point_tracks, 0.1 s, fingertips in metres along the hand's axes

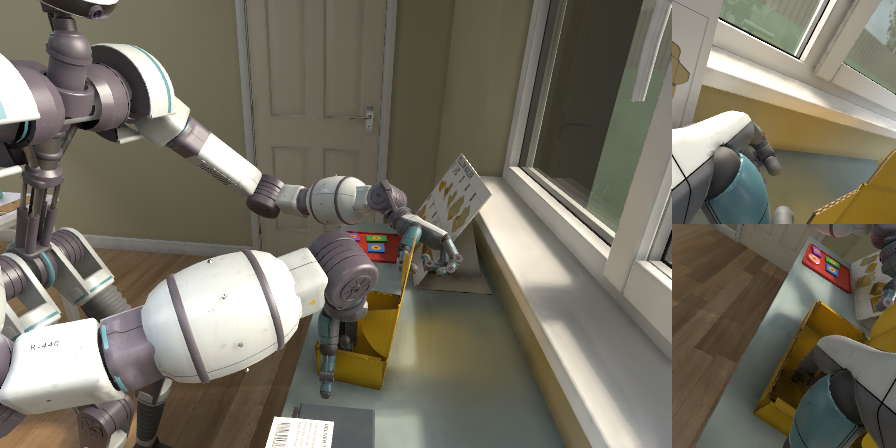R 2 256 725, -6 98 20, 24 -18 95, 86, tips 22 -14 152, 20 132 151, 8 53 92. L 200 113 882, -20 80 -57, -97 -10 21, 23, tips 22 -28 133, 25 -88 135, 8 -54 93. Base. Camera 1346, 1 -92 -39
0: (339.9, 301.7, 0.701)
1: (328.5, 379.9, 0.674)
2: (342.5, 349.7, 0.775)
3 thumb: (0.022, -0.014, 0.152)
4 index: (0.020, 0.132, 0.151)
5 middle: (0.008, 0.053, 0.092)
10: (429.0, 230.1, 0.950)
11: (415.4, 272.8, 0.886)
12: (435.2, 275.3, 0.877)
13 thumb: (0.022, -0.028, 0.133)
14 index: (0.025, -0.088, 0.135)
15 middle: (0.008, -0.054, 0.093)
base: (0.000, 0.000, 0.000)

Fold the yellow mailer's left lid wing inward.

0: (339.9, 308.6, 0.711)
1: (327.1, 386.5, 0.677)
2: (340.5, 358.2, 0.780)
3 thumb: (0.021, -0.013, 0.152)
4 index: (0.026, 0.139, 0.149)
5 middle: (0.009, 0.053, 0.092)
10: (429.1, 231.3, 0.946)
11: (415.8, 274.5, 0.883)
12: (435.9, 276.9, 0.875)
13 thumb: (0.026, -0.028, 0.133)
